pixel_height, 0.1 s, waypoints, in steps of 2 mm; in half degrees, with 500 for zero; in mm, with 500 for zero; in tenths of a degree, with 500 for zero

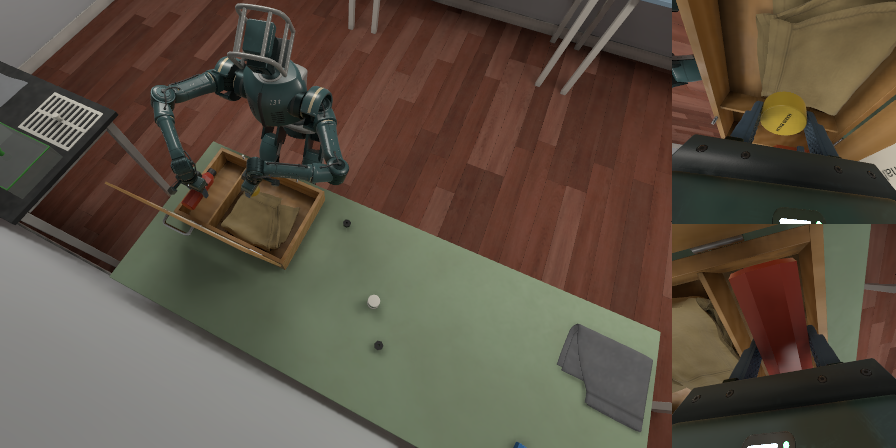R -605 1306 731, -7 100 3, -90 -7 43, 59. L -363 1256 716, -29 95 13, -42 0 -91, 56. Base. Camera 2235, -1 91 40, 100 1 0

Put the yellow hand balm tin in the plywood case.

R201195445501498502494 L251188490500500500497 B500501500
